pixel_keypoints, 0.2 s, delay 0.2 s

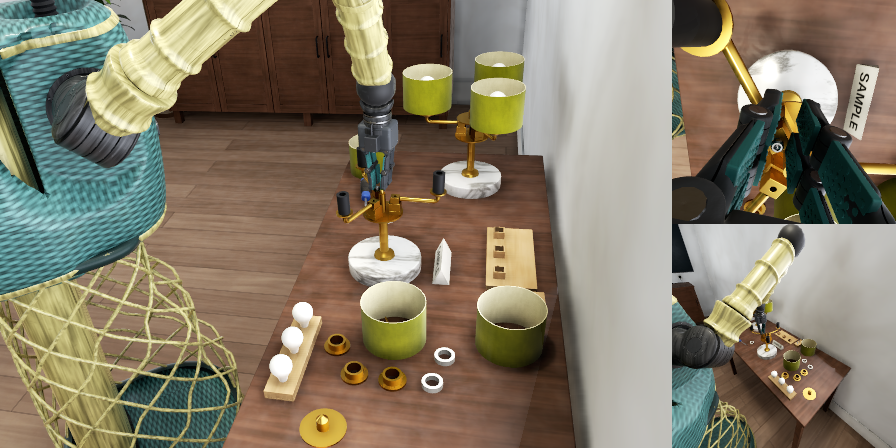R 105 -106 1490, 8 85 53, 91 16 -39, 16. Base. Camera 937, -7 -84 -53

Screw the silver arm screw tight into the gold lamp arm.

R534364499530437491543431509 B500500500
